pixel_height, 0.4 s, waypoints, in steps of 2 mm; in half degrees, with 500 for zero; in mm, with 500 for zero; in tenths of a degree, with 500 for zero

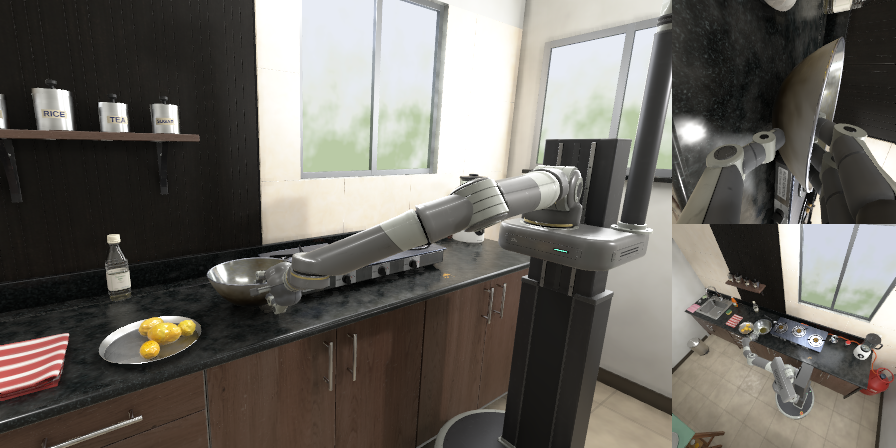R -186 417 975, -47 51 72, -28 -86 43, 0, tips 0 -10 174, 30 14 178, 0 10 179, -30 15 179. Base. Camera 1346, 0 21 98, 100 -1 0

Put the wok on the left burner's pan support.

R279249525503500501501t500523488i500483492m500480490r500483492 B500500500
